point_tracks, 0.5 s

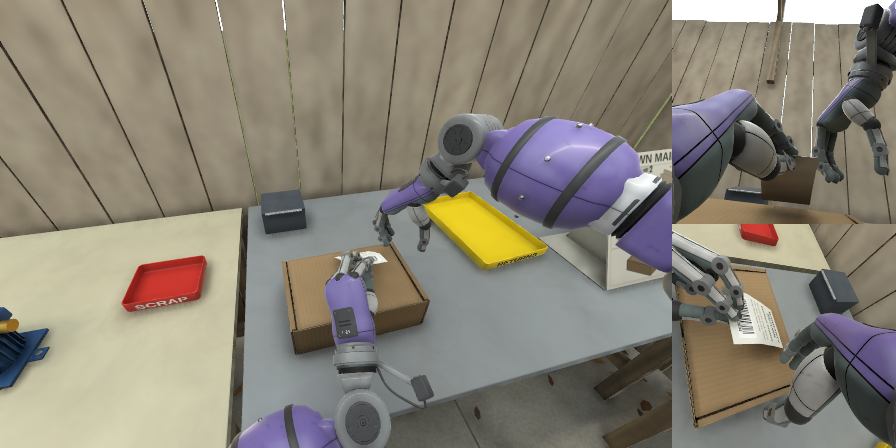R 132 36 532, 18 84 51, -84 -13 52, 54, tips 15 12 124, 21 82 125, 4 82 125, -13 82 122. L 52 74 479, 29 -43 86, 46 85 27, 0, tips 15 -41 124, 23 -51 125, 6 -58 124, -10 -43 57. Base. Head 8 37. Camera 1281, 0 -79 -61
0: (398.6, 185.4, 0.471)
1: (421.4, 244.5, 0.513)
2: (384.6, 238.1, 0.552)
3: (0.015, 0.012, 0.124)
4: (0.021, 0.082, 0.125)
5: (0.004, 0.082, 0.125)
6: (-0.013, 0.082, 0.122)
10: (348.1, 313.1, 0.376)
11: (367.1, 269.2, 0.482)
12: (362.2, 260.1, 0.476)
13: (0.015, -0.041, 0.124)
14: (0.023, -0.051, 0.125)
15: (0.006, -0.058, 0.124)
16: (-0.010, -0.043, 0.057)
base: (0.000, 0.000, 0.000)
head: (0.147, 0.654)

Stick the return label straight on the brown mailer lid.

0: (398.7, 185.2, 0.471)
1: (421.6, 244.3, 0.513)
2: (384.6, 237.8, 0.552)
10: (349.0, 334.5, 0.391)
11: (367.3, 287.5, 0.497)
12: (362.5, 278.8, 0.492)
13: (0.016, -0.046, 0.122)
14: (0.022, -0.046, 0.124)
15: (0.006, -0.056, 0.124)
